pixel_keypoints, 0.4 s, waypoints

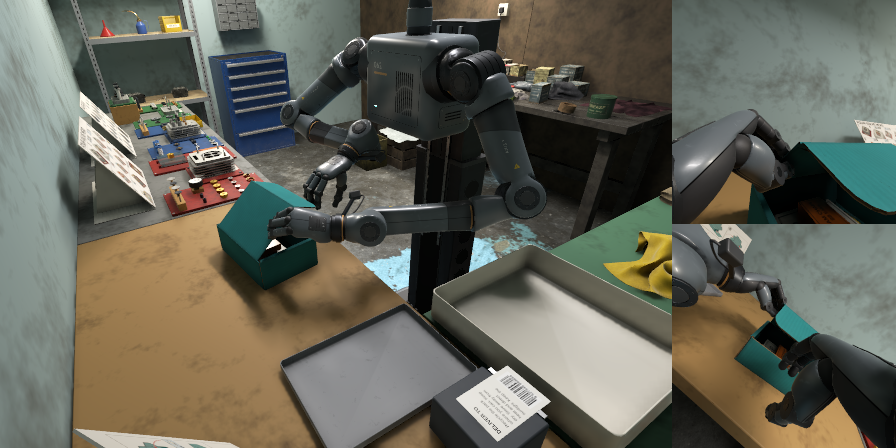R -27 -59 1071, -19 93 32, -76 7 -65, 52, tips 17 13 124, 27 81 125, 6 82 125, -16 82 121. L -137 3 908, -74 18 65, 67 24 70, 0, tips 16 -36 122, 24 -51 124, 6 -55 124, -14 -58 120. Base. Camera 597, -5 -86 -50

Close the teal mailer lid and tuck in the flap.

R497405499499466500479468500t500500499i500501500m500500500r500500500 L464480465437497477431497483t503474489i499514494m500512493r500502499 B500500500
